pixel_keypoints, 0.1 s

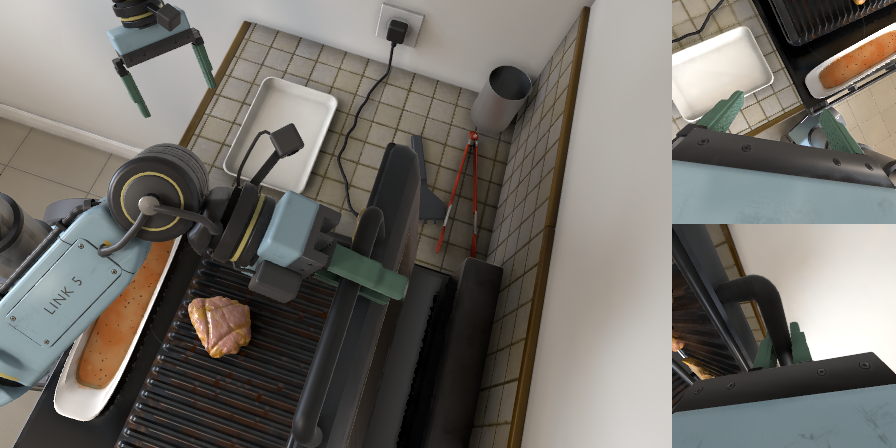R 44 57 469, 89 40 23, 36 -28 -89, 18. L -257 -211 845, 21 75 63, -83 48 -29, 106. Camera 883, 8 -39 -92

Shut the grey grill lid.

R425512496540596484551590517 L310196500
